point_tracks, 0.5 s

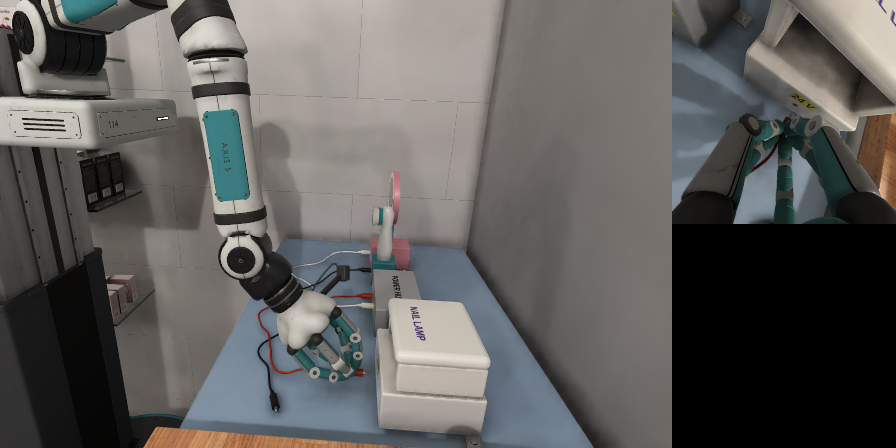R 19 234 632, 62 76 20, -31 47 -82, 9, tips 0 -13 146, 11 -4 145, 7 9 145, -7 11 146, -12 -6 146. Base. Camera 467, 4 -95 -32
0: (300.3, 312.6, 0.608)
1: (348.9, 357.6, 0.644)
2: (343.8, 371.5, 0.620)
3: (0.000, -0.013, 0.146)
4: (0.011, -0.004, 0.145)
5: (0.007, 0.009, 0.145)
6: (-0.007, 0.011, 0.146)
7: (-0.012, -0.006, 0.146)
base: (0.000, 0.000, 0.000)

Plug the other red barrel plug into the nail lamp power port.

0: (304.0, 313.7, 0.608)
1: (351.7, 360.5, 0.641)
2: (348.3, 370.0, 0.624)
3: (0.000, -0.012, 0.145)
4: (0.010, -0.003, 0.144)
5: (0.006, 0.008, 0.144)
6: (-0.006, 0.007, 0.144)
7: (-0.010, -0.003, 0.144)
